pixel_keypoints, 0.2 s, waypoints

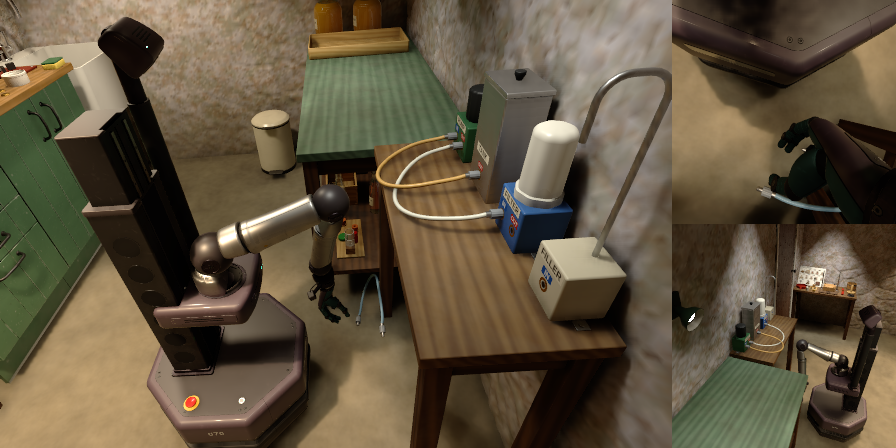R 20 334 1433, 71 68 19, -61 45 66, 41, tips 15 19 124, 24 74 125, 7 75 126, -10 40 66, -21 39 60. Base. Camera 1402, -7 -78 -62

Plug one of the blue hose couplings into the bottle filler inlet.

R493608509522636509508645512t500499500i500501500m500501499r500501499l500500500 B500500500
